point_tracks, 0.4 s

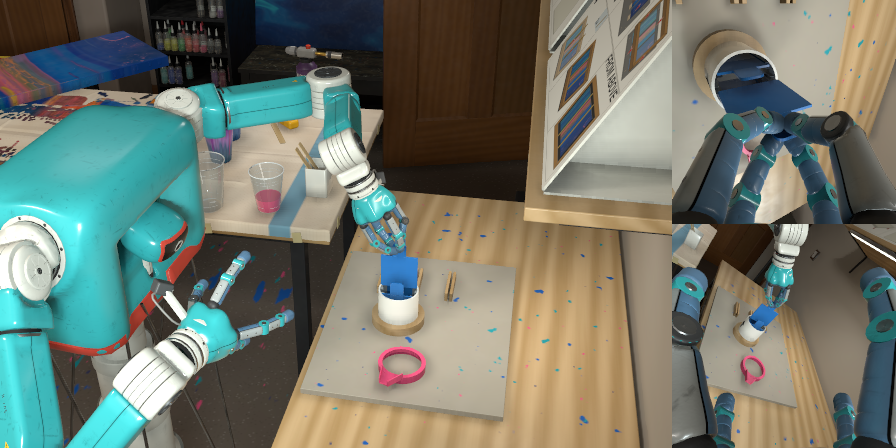R -133 111 1226, 46 -41 79, 89 27 -38, 126, tips 0 -73 123, 72 0 123, 0 72 123, -72 0 123. L 114 42 1597, 48 81 34, 77 -58 28, 2, tips 0 9 122, 9 0 122, 0 -7 123, -7 0 123. Base. Camera 1907, -2 -85 -52
0: (193.5, 343.0, 1.132)
1: (201.0, 284.7, 1.254)
2: (286.4, 315.3, 1.198)
3: (0.000, -0.073, 0.123)
4: (0.072, 0.000, 0.123)
5: (0.000, 0.072, 0.123)
6: (-0.072, 0.000, 0.123)
10: (365.8, 193.1, 1.556)
11: (400.0, 241.9, 1.601)
12: (391.1, 248.8, 1.594)
13: (0.000, 0.009, 0.122)
14: (0.009, 0.000, 0.122)
15: (0.000, -0.007, 0.123)
16: (-0.007, 0.000, 0.123)
base: (0.000, 0.000, 0.000)

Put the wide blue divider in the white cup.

0: (193.4, 343.2, 1.132)
1: (200.9, 284.8, 1.254)
2: (286.3, 315.3, 1.198)
10: (365.9, 202.5, 1.567)
11: (399.3, 251.4, 1.610)
12: (391.4, 257.5, 1.604)
13: (0.000, -0.003, 0.115)
14: (-0.009, 0.000, 0.111)
15: (0.000, 0.011, 0.110)
16: (0.012, 0.000, 0.110)
